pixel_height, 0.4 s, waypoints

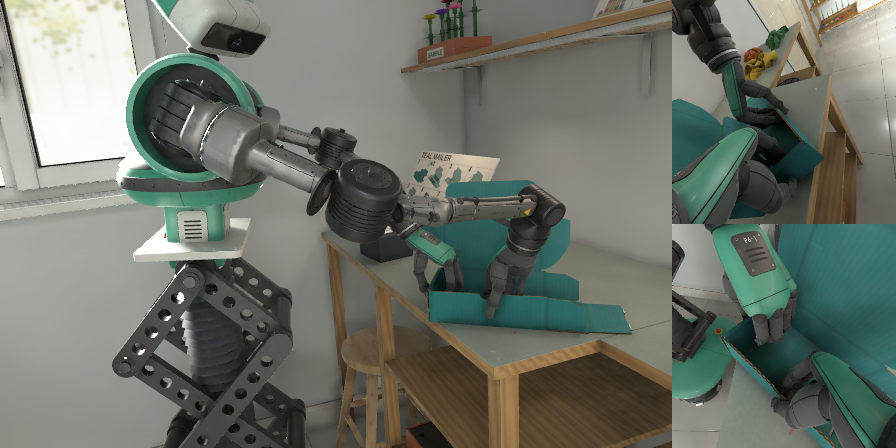R 255 393 853, -33 90 -29, 5 32 94, 0, tips 19 39 124, 20 53 126, 5 52 123, -12 45 119, -27 48 109. L 171 389 940, -2 100 2, -86 -3 51, 15, tips 17 -33 122, 20 -64 125, 4 -63 124, -12 -61 122, -28 -63 109. Base. Camera 422, -2 23 97, 100 9 0

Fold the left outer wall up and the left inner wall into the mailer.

R488315019497499502500t502539478i499477488m500492496r500500500l500500500 L436295032497500495485t502476491i500515496m500506499r500502500l500502500 B500500500
